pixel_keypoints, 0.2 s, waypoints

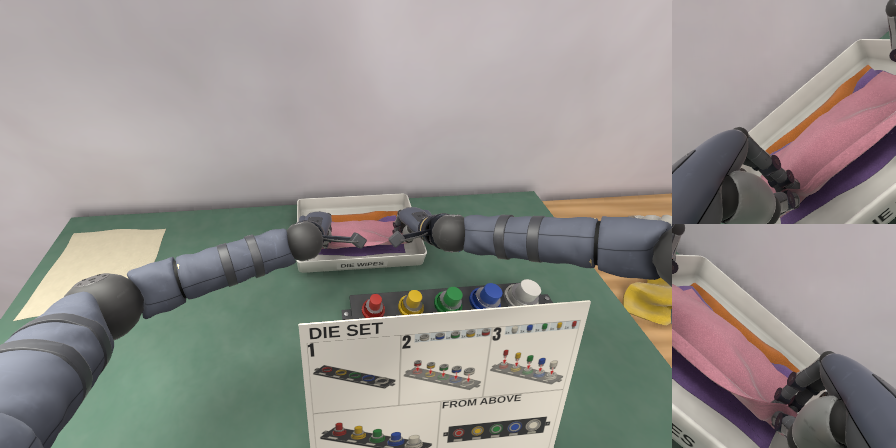R 169 37 785, -8 53 84, -21 -83 51, 0, tips 15 45 122, 23 55 125, 4 54 125, -13 48 122, -28 50 110. L -27 46 774, 6 53 85, -6 85 -52, 0, tips 15 -40 125, 23 -52 126, 8 -51 126, -13 -47 122, -27 -49 109. Base. Head 0 48. Camera 662, 0 -67 -74

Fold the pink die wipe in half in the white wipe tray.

R578482504565525503563515503t504530482i496479490m501489495r500500500l500500500 L484489503488532502489522502t505459477i496523489m497512493r500500500l500500500 B500500499
